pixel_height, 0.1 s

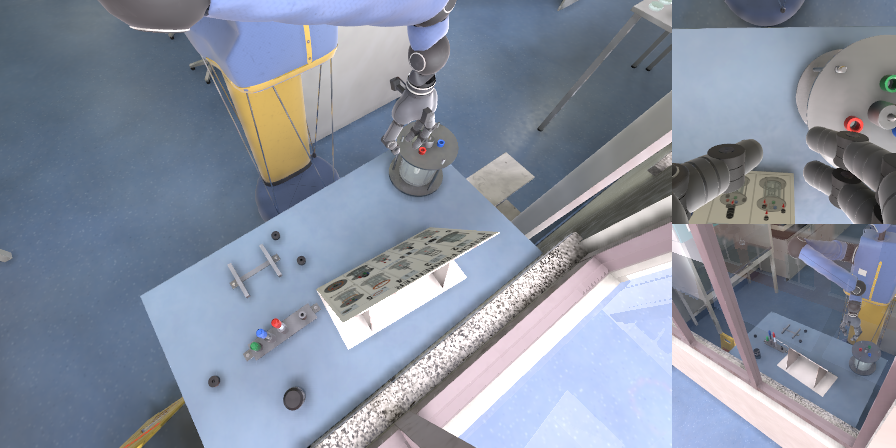R 188 655 548, 3 100 0, 86 -3 50, 33, tips 0 -29 176, 15 27 178, -15 27 178. Base. Camera 922, 0 90 43, 100 0 0

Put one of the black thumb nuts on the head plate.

R389154260499470501501t500500500i500500500m500500500 B500500500
